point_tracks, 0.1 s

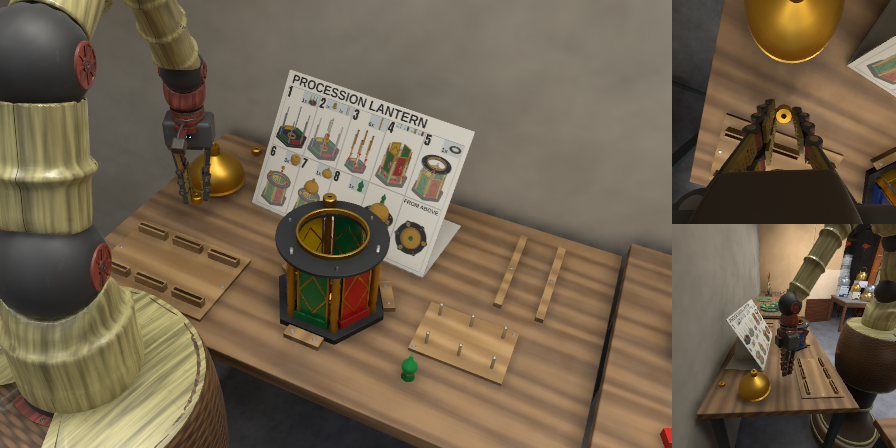R -289 -69 1380, -5 76 65, 100 4 2, 23. Base. Camera 929, 4 -76 -65
0: (190.0, 141.3, 1.301)
1: (185.2, 189.2, 1.379)
2: (205.9, 190.1, 1.380)
base: (0.000, 0.000, 0.000)

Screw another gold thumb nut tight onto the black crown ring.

0: (201.0, 138.6, 1.252)
1: (197.3, 190.5, 1.325)
2: (214.8, 188.0, 1.334)
